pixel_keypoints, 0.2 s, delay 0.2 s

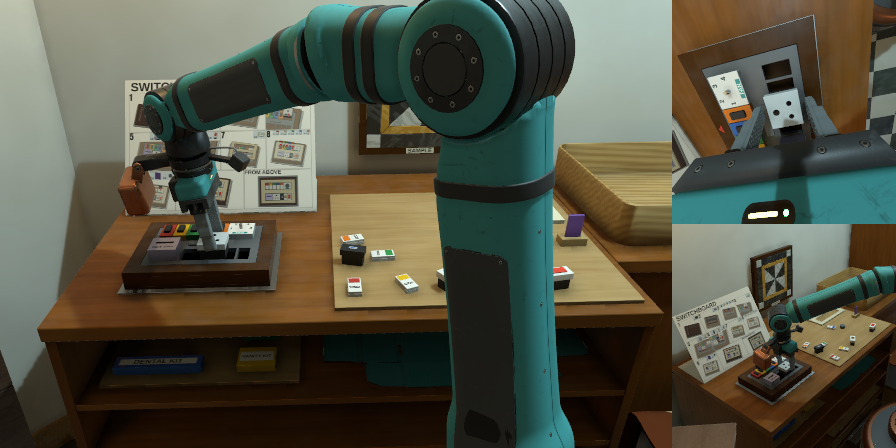R -217 18 976, 15 88 46, 3 46 -89, 57. Camera 1318, -1 -89 -46

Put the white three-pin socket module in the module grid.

R369415497380495497373525497
